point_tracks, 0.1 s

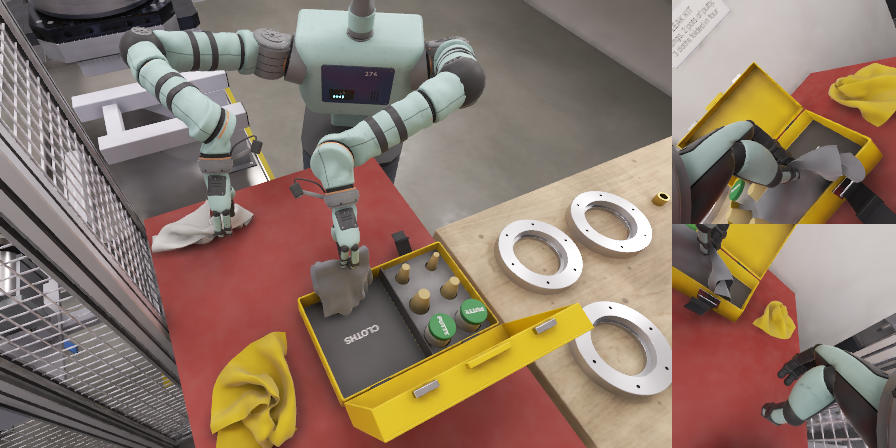R -223 -4 825, -2 59 81, 0 81 -59, 36, tips 13 15 105, 17 64 105, 3 63 105. L 17 75 768, 1 75 66, -33 -63 71, 0, tips 12 -31 105, 17 -42 105, 4 -43 106. Base. Camera 792, 3 -59 -81
0: (216.1, 182.7, 0.728)
1: (230.7, 210.5, 0.842)
2: (226.6, 232.0, 0.809)
3: (0.013, 0.015, 0.105)
4: (0.017, 0.064, 0.105)
5: (0.003, 0.063, 0.105)
10: (344.4, 214.8, 0.689)
11: (342.1, 258.0, 0.775)
12: (345.6, 265.1, 0.761)
13: (0.012, -0.031, 0.105)
14: (0.017, -0.042, 0.105)
15: (0.004, -0.043, 0.106)
base: (0.000, 0.000, 0.000)

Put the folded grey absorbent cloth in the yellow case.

0: (216.2, 182.9, 0.728)
1: (230.8, 210.6, 0.842)
2: (226.7, 232.3, 0.809)
3: (0.012, 0.015, 0.105)
10: (346.1, 223.8, 0.698)
11: (343.5, 265.6, 0.784)
12: (347.0, 272.8, 0.770)
13: (0.017, -0.062, 0.091)
14: (0.016, -0.023, 0.096)
15: (0.004, -0.032, 0.100)
